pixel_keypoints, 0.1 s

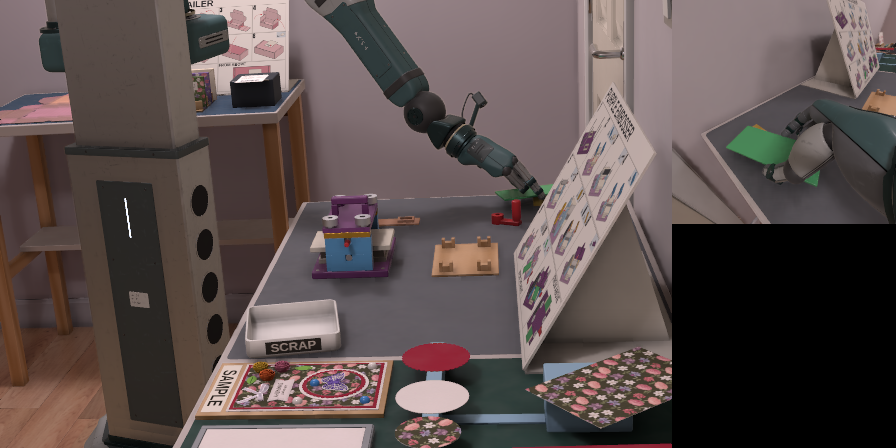R 348 -62 1997, 72 59 37, 27 25 -93, 32, tips 15 14 124, 15 79 125, 7 44 67. Base. Camera 591, -8 -95 -30

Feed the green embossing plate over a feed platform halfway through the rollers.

R648374498689433495697440501t501516498i501485498m500500498 B500500500
